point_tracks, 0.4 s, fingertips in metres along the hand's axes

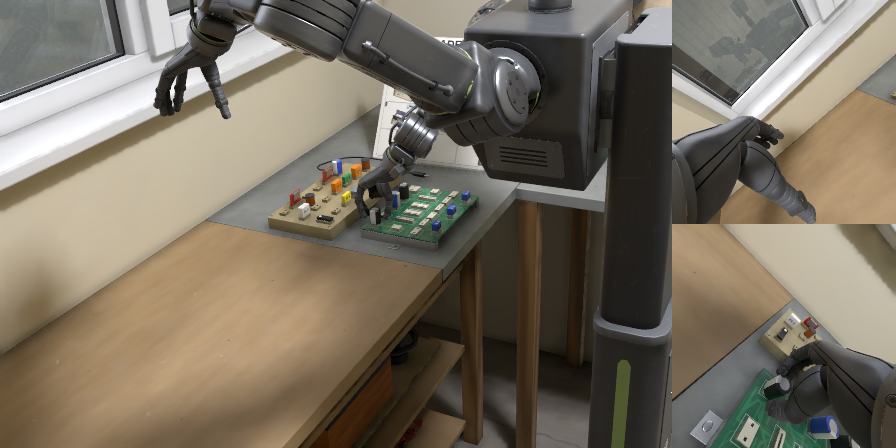R 83 -23 1711, 10 90 43, -86 -14 49, 33, tips 12 17 104, 20 63 105, 5 62 106, -9 34 51, -18 33 46. L -206 -173 1243, 9 89 44, 86 16 -49, 81, tips 13 10 103, 18 -89 104, 3 -90 105, -11 -90 102, -24 -88 86. Base. Camera 796, -9 -89 -44
0: (370.4, 158.2, 1.659)
1: (386.4, 213.7, 1.698)
2: (363.8, 210.3, 1.724)
3 thumb: (0.012, 0.017, 0.104)
4 index: (0.020, 0.063, 0.105)
5 middle: (0.005, 0.062, 0.106)
6 ring: (-0.009, 0.034, 0.051)
7 little: (-0.018, 0.033, 0.046)
10: (185.0, 29.4, 1.190)
11: (224.9, 111.7, 1.219)
12: (173.0, 105.7, 1.268)
13 thumb: (0.013, 0.010, 0.103)
14 index: (0.018, -0.089, 0.104)
15 middle: (0.003, -0.090, 0.105)
16 ring: (-0.011, -0.090, 0.102)
17 little: (-0.024, -0.088, 0.086)
base: (0.000, 0.000, 0.000)

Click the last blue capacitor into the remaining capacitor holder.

0: (368.3, 142.9, 1.649)
1: (384.5, 199.1, 1.688)
2: (361.8, 195.8, 1.714)
3 thumb: (0.013, 0.017, 0.104)
4 index: (0.020, 0.062, 0.105)
6 ring: (-0.009, 0.034, 0.053)
7 little: (-0.018, 0.033, 0.050)
10: (184.8, 29.6, 1.190)
11: (224.7, 111.9, 1.219)
12: (172.8, 105.9, 1.268)
